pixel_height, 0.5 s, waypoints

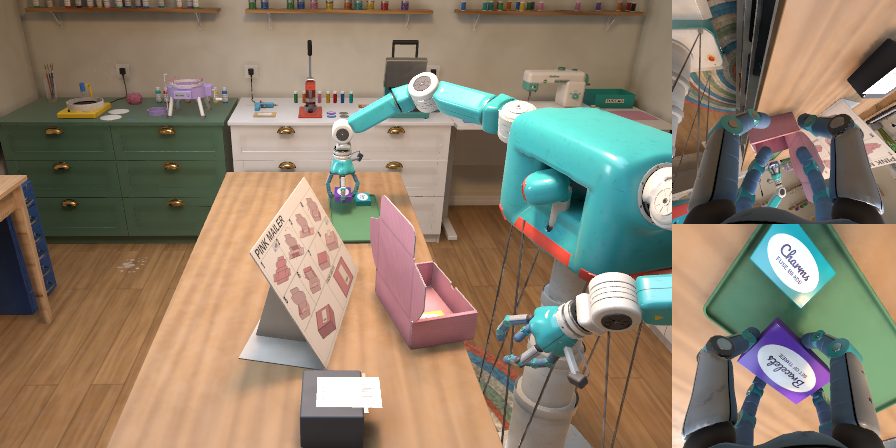R 27 709 1721, 1 100 0, 3 0 -100, 80, tips 0 -43 125, 34 0 125, 0 50 125, -36 0 128. L 326 625 793, -46 77 45, -53 17 -83, 44, tips 0 29 123, 29 0 123, 0 -29 123, -29 0 123. Base. Camera 773, 0 43 90, 100 -1 0

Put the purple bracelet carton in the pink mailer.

R352186124501537500485t500511499i494500499m500487500r501500500 L514347148500500500501t500500500i501500500m500500500r499500500 B500500500
